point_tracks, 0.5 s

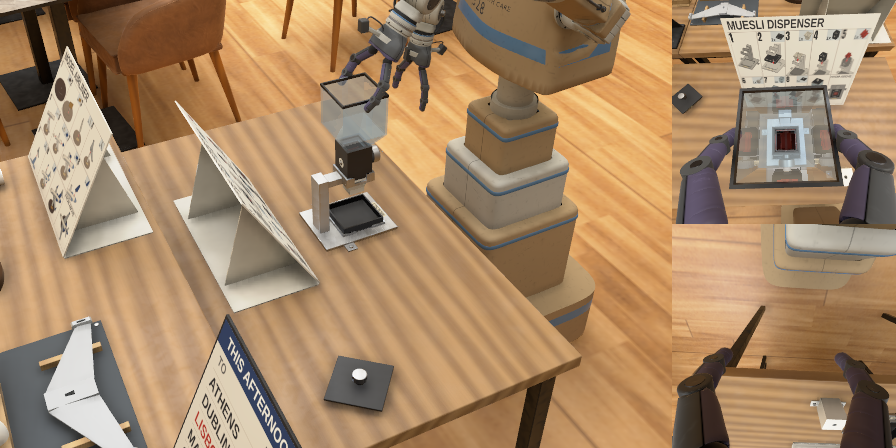R 194 -345 2170, -16 82 55, 46 55 -70, 120, tips 0 -69 146, 0 68 146. L 42 -271 1672, -54 79 30, -44 -57 70, 101, tips 0 60 146, 0 -58 147. Base. Camera 1171, -1 -78 -63
0: (417.4, 51.3, 2.104)
1: (394.5, 82.2, 2.219)
2: (421.9, 105.3, 2.121)
3: (0.000, -0.069, 0.146)
4: (0.000, 0.068, 0.146)
10: (388.0, 41.3, 1.636)
11: (342.2, 78.2, 1.714)
12: (369.3, 105.0, 1.630)
13: (0.000, 0.060, 0.146)
14: (0.000, -0.058, 0.147)
base: (0.000, 0.000, 0.000)

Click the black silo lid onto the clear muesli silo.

0: (417.5, 51.2, 2.104)
1: (394.5, 82.1, 2.219)
2: (421.9, 105.3, 2.121)
10: (391.5, 18.3, 1.608)
11: (342.1, 54.3, 1.695)
12: (375.4, 85.8, 1.593)
13: (0.000, 0.073, 0.146)
14: (0.000, -0.073, 0.147)
